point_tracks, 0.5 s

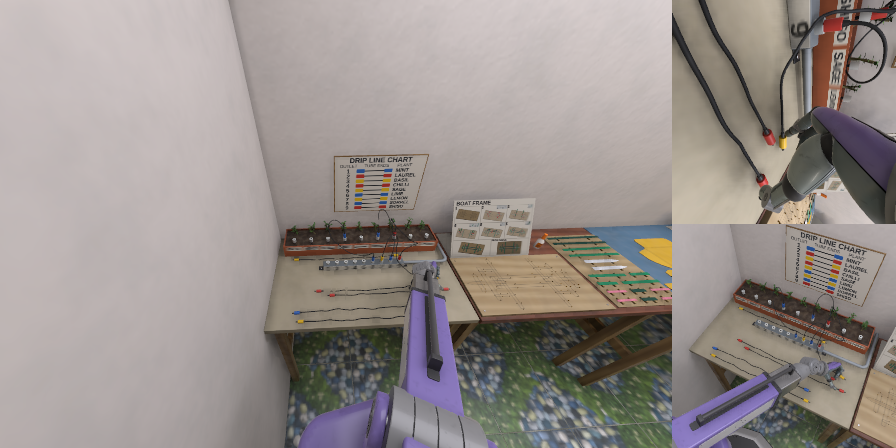R 462 261 1032, 71 61 35, -4 -46 89, 50, tips 15 0 122, 15 94 121, 6 36 86, -8 31 78, -18 32 70. Base. Camera 893, 0 -76 -64
0: (420.1, 265.6, 0.990)
1: (438.7, 285.0, 1.001)
2: (432.0, 274.6, 1.063)
3: (0.015, 0.000, 0.122)
4: (0.015, 0.094, 0.121)
5: (0.006, 0.036, 0.086)
6: (-0.008, 0.031, 0.078)
7: (-0.018, 0.032, 0.070)
base: (0.000, 0.000, 0.000)

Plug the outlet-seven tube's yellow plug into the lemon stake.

0: (423.3, 262.7, 0.986)
1: (441.5, 281.7, 1.001)
2: (435.1, 271.8, 1.058)
3: (0.015, 0.004, 0.123)
4: (0.015, 0.090, 0.122)
